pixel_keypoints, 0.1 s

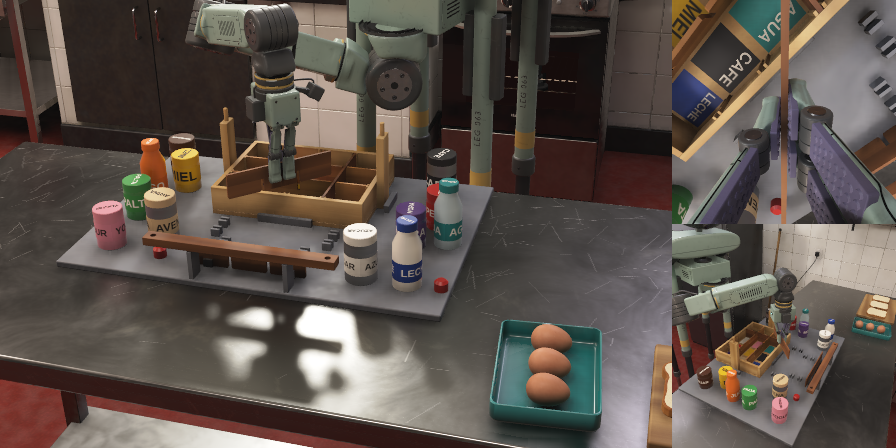R -94 -92 1756, 3 89 46, 46 40 -79, 3. Base. Camera 1738, -3 -88 -47

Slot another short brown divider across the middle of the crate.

R443311510445407508450412512 B500500500
